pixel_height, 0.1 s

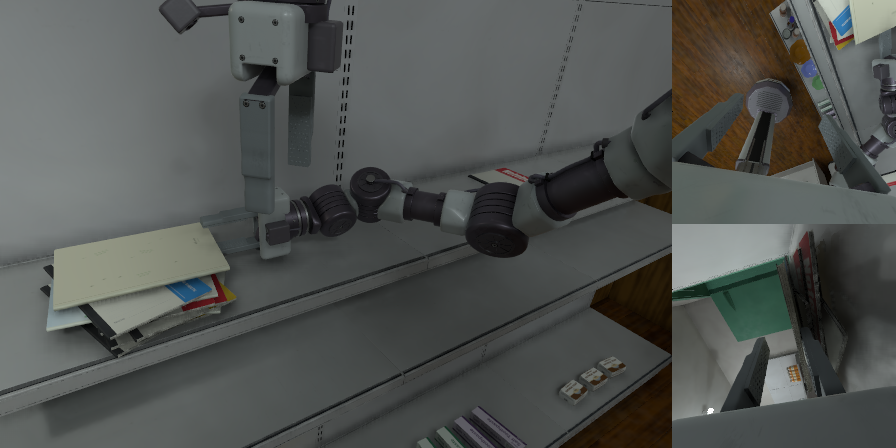R -184 370 642, -89 4 -46, 3 100 2, 41. L -39 156 396, 0 100 0, 21 0 98, 104. Camera 436, 3 46 89, 100 -7 0

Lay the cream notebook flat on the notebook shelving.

R203234069501500497460 L281171279500500500500
